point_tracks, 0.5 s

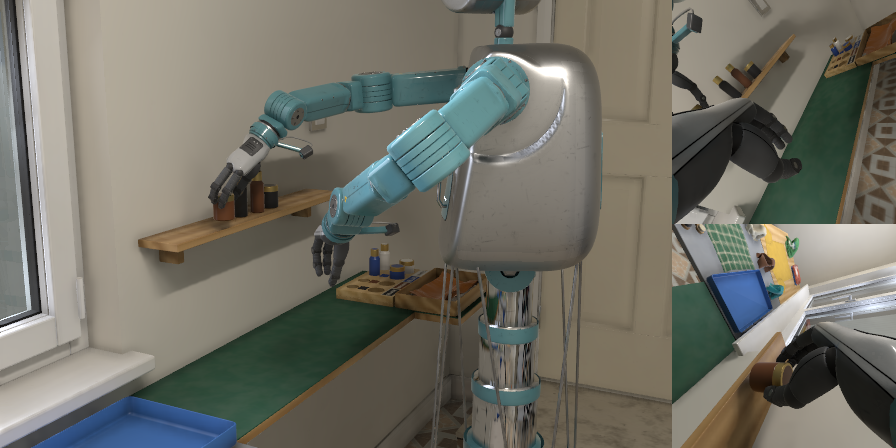R -224 -52 1680, -46 81 37, -40 19 -90, 37, tips 15 21 125, 21 72 125, 4 74 126. L -14 98 1604, -9 89 44, 36 44 -82, 26, tips 15 -27 124, 21 -67 125, 4 -68 125. Base. Camera 678, -1 -98 -21
0: (250.6, 148.6, 1.636)
1: (233.1, 195.7, 1.706)
2: (218.8, 200.1, 1.655)
3: (0.015, 0.021, 0.125)
4: (0.021, 0.072, 0.125)
5: (0.004, 0.074, 0.126)
10: (333.3, 218.2, 1.551)
11: (331.9, 278.9, 1.585)
12: (323.5, 267.5, 1.623)
13: (0.015, -0.027, 0.124)
14: (0.021, -0.067, 0.125)
15: (0.004, -0.068, 0.125)
base: (0.000, 0.000, 0.000)

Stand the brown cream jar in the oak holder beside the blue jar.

0: (297.8, 165.9, 1.669)
1: (277.7, 212.3, 1.732)
2: (268.1, 215.7, 1.695)
3: (0.015, 0.033, 0.122)
4: (0.021, 0.065, 0.124)
5: (0.004, 0.068, 0.124)
10: (333.2, 217.9, 1.551)
11: (331.8, 278.7, 1.585)
12: (323.4, 267.1, 1.623)
13: (0.015, -0.026, 0.124)
15: (0.004, -0.067, 0.125)
